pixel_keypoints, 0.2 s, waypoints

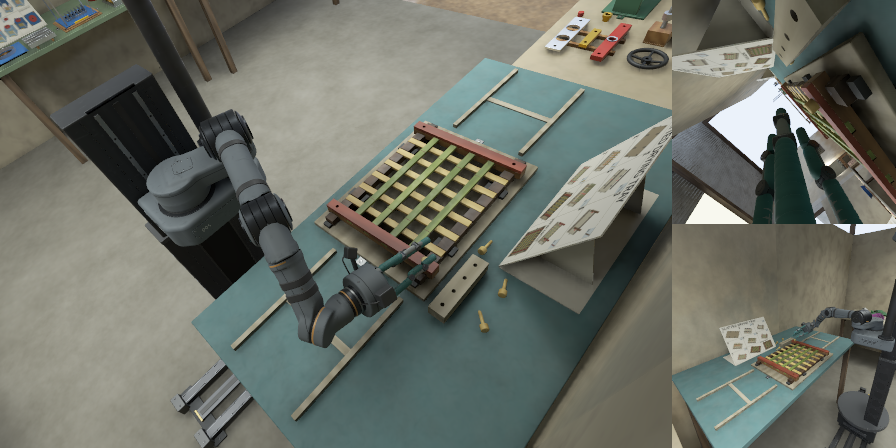R 200 60 890, 79 -48 37, 10 70 71, 36. Base. Camera 869, -18 -60 -78

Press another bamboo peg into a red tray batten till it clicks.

R547579500 B500505500
